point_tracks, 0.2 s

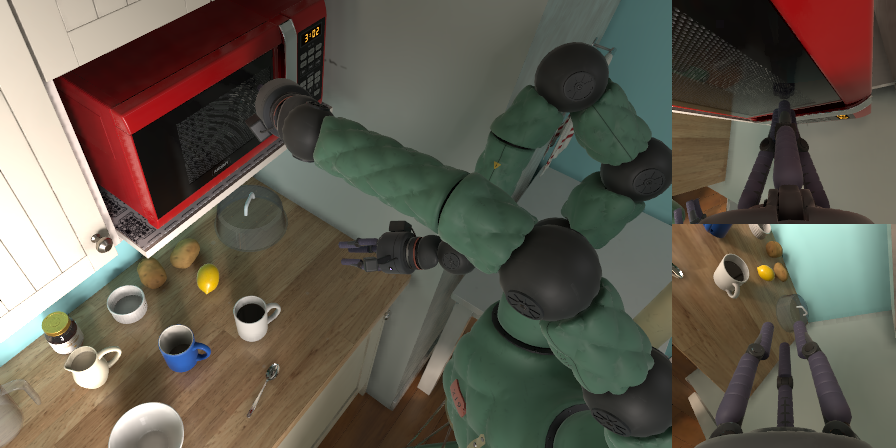R 27 59 1088, -81 2 59, -41 -73 -54, 28. L -121 -231 898, -36 -44 82, -2 -88 -48, 2. Camera 1190, 6 -64 -77
0: (398.0, 251.9, 1.017)
1: (352.3, 258.9, 1.101)
2: (343.2, 242.9, 1.075)
10: (284.4, 107.7, 0.800)
11: (264.7, 83.6, 0.893)
12: (265.8, 96.2, 0.904)

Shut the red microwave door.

0: (397.0, 251.3, 1.019)
1: (351.5, 258.4, 1.103)
2: (342.4, 242.4, 1.077)
10: (287.1, 110.0, 0.792)
11: (266.0, 73.9, 0.877)
12: (269.1, 109.2, 0.906)
